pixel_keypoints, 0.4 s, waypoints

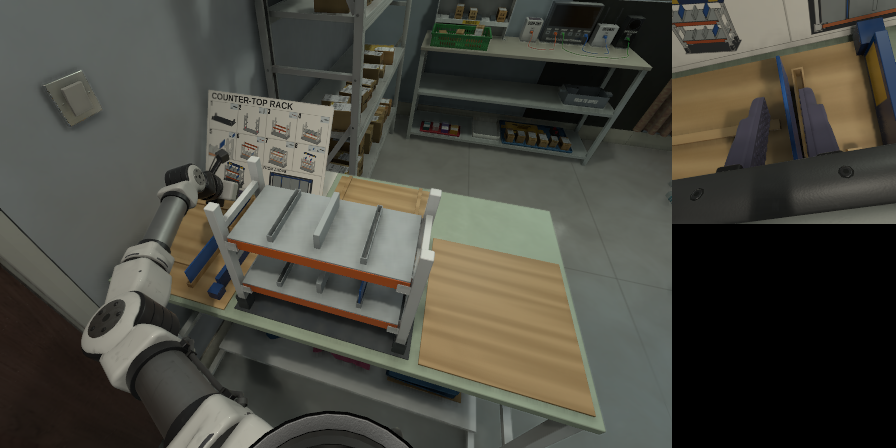R -290 -89 915, 18 2 98, 96 19 -18, 27. Base. Head -2 45. Camera 1467, 0 -71 -70

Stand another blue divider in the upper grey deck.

R384456548398461542412466542 B500500500 E500501
